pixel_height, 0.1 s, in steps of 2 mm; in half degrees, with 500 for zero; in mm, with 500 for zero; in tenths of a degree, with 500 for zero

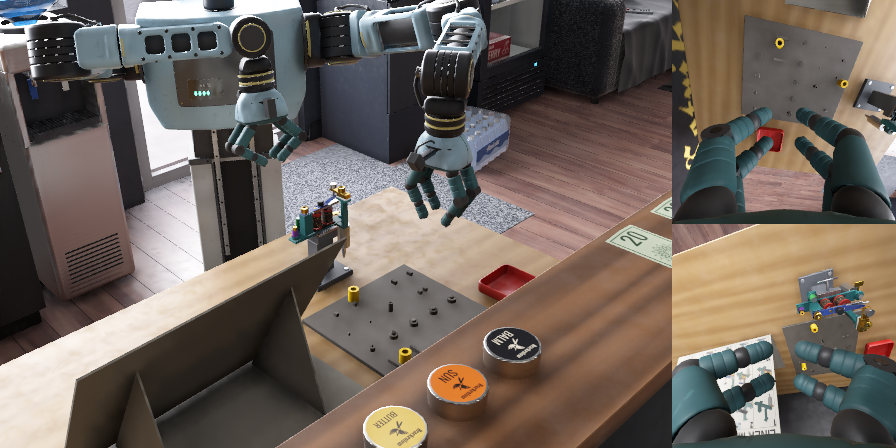R -131 563 1204, 9 98 -18, 88 1 47, 18, tips 19 -17 109, 19 17 109, -19 17 109, -19 -17 109. L 147 580 1065, -1 100 0, -79 0 62, 24, tips 19 20 131, 19 -20 131, -19 -20 131, -19 20 131. Base. Camera 1639, -1 49 87, 100 3 0

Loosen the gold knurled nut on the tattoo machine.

R280169534500501499501t500500500i500500500m500500500r500500500 L440209529500500500501t500500500i500500500m500500500r500500500
